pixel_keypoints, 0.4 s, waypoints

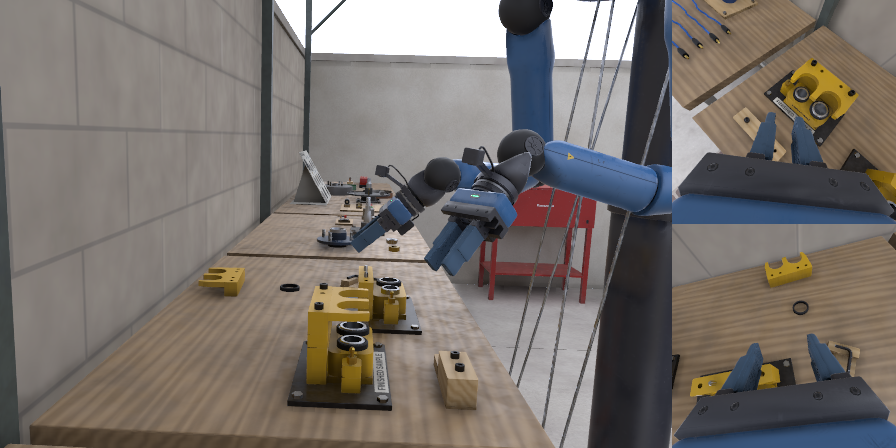R 51 37 1247, -77 62 16, 8 -15 99, 63. L 156 55 846, -61 74 -29, -55 -13 82, 25. Base. Camera 348, 3 -99 -15

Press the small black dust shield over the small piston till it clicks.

R498496544455551550462540546 L649465500 B500500500
